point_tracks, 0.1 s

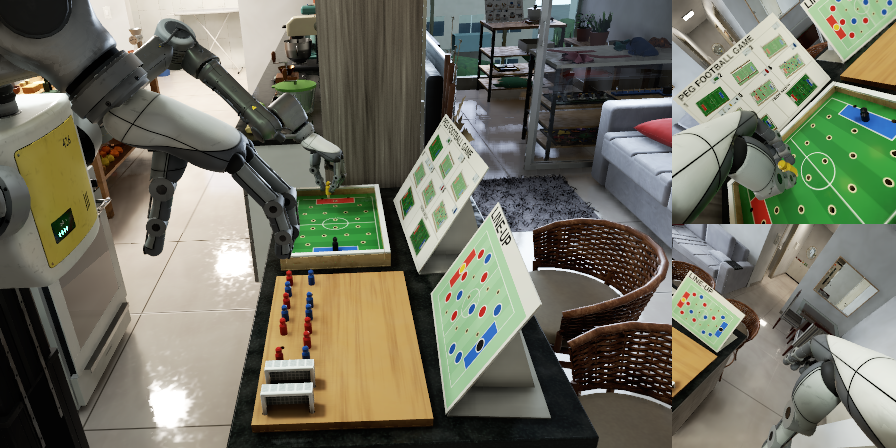R -110 12 534, 5 89 45, 100 -4 -2, 104, tips 9 -10 133, 25 112 135, 7 113 135, -11 113 131. L -21 -103 1553, 4 89 45, -98 -5 20, 7, tips 16 -38 134, 26 -61 135, 7 -60 135, -11 -46 62. Base. Camera 730, -5 -89 -45
0: (198.7, 110.5, 0.480)
1: (153.2, 238.0, 0.535)
2: (283.9, 233.0, 0.532)
3: (0.009, -0.010, 0.133)
4: (0.025, 0.112, 0.135)
5: (0.007, 0.113, 0.135)
6: (-0.011, 0.113, 0.131)
10: (324.9, 143.5, 1.500)
11: (322.4, 185.2, 1.556)
12: (332.0, 185.6, 1.550)
13: (0.016, -0.038, 0.134)
14: (0.026, -0.061, 0.135)
15: (0.007, -0.060, 0.135)
16: (-0.011, -0.046, 0.062)
base: (0.000, 0.000, 0.000)

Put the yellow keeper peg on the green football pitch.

0: (199.1, 110.6, 0.480)
1: (153.5, 238.1, 0.535)
2: (284.2, 233.1, 0.533)
10: (327.9, 138.4, 1.545)
11: (326.4, 179.1, 1.601)
12: (333.4, 179.2, 1.598)
13: (0.016, -0.045, 0.132)
14: (0.025, -0.057, 0.134)
15: (0.007, -0.057, 0.133)
